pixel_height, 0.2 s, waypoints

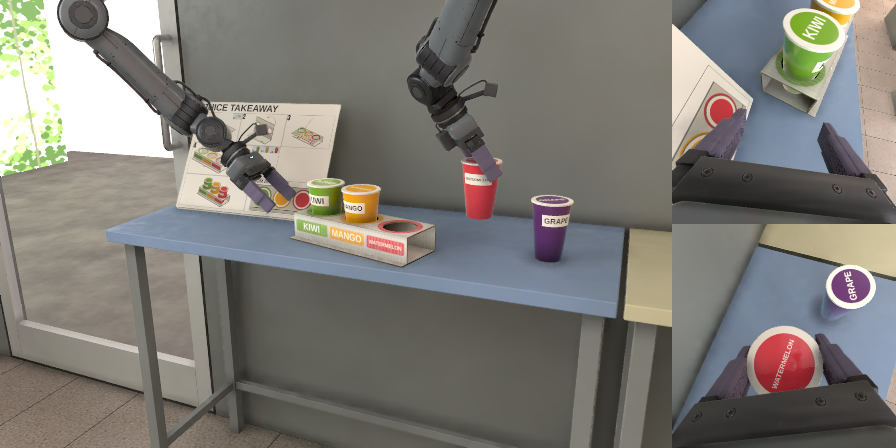R 292 258 1208, 55 83 4, 8 0 -100, 79. L -136 342 1334, 69 67 -27, -36 0 -93, 94. Base. Camera 411, -1 29 96, 100 3 0

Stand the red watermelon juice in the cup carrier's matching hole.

R465163166500508500496 L278198069 B500500500
